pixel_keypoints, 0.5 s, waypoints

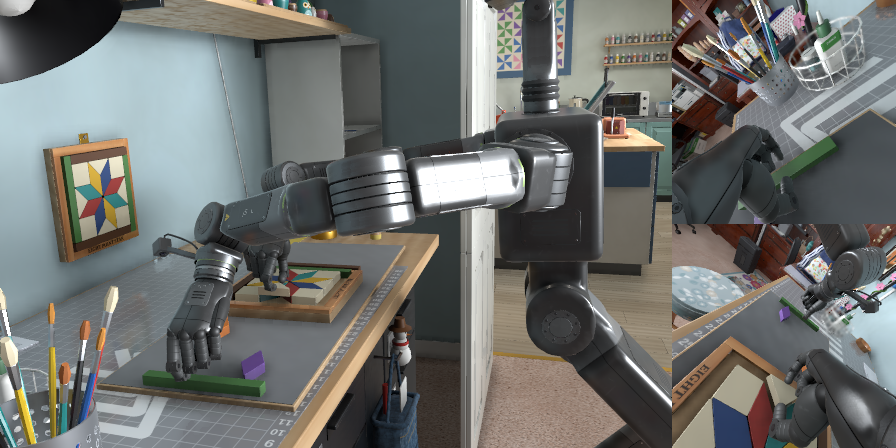R -115 125 1177, 5 97 22, -29 23 -93, 17, tips 17 24 107, 18 68 108, 7 45 63, -10 43 56, -22 42 51. L -206 221 888, 5 97 22, 26 -22 94, 13, tips 17 -27 106, 17 -67 107, 6 -44 74, -10 -40 66, -21 -39 59. Base. Camera 1302, -4 -97 -22

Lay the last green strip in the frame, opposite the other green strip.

R436514506443600500438606512t500510495i502489496m500500501r500500500l500500500 L352621503365730499356742507t500495500i500504500m500500500r500500500l500500500 B500500500
